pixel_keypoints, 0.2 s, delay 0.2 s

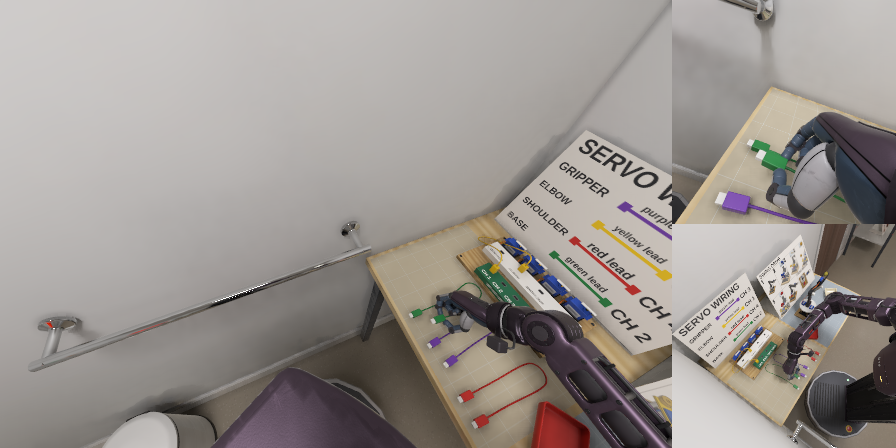R 239 215 563, -39 66 64, -27 -75 61, 4, tips 15 26 90, 15 49 92, 5 37 56, -8 34 50, -18 33 45. Base. Camera 1430, 0 -63 -78

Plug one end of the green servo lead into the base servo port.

R667592455630638474625627468t500503499i501497498m500500500r500500500l500500500
